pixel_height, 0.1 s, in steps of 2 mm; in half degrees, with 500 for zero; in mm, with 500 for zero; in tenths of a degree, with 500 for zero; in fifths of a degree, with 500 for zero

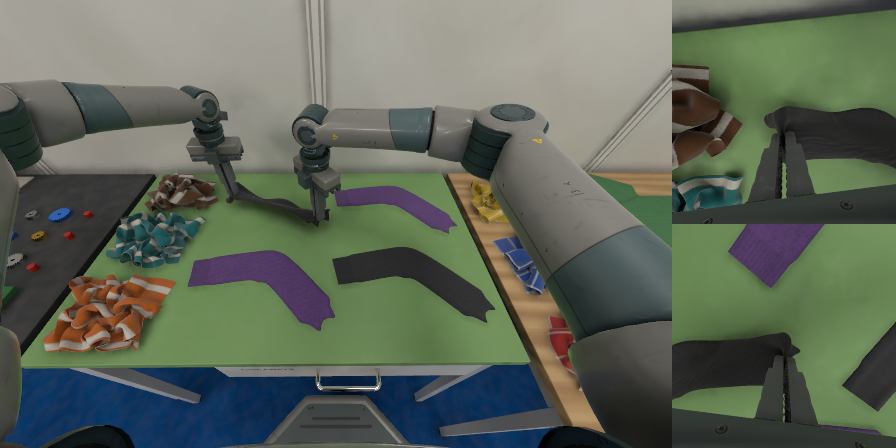R -47 507 489, 0 100 0, 65 0 -76, 3. L -324 507 597, 0 100 0, 100 0 6, 6. Base. Head 0 48. Camera 1371, 0 75 67, 100 0 0

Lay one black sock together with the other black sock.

R320209441500500499497 L233185441500499500502 B500500500
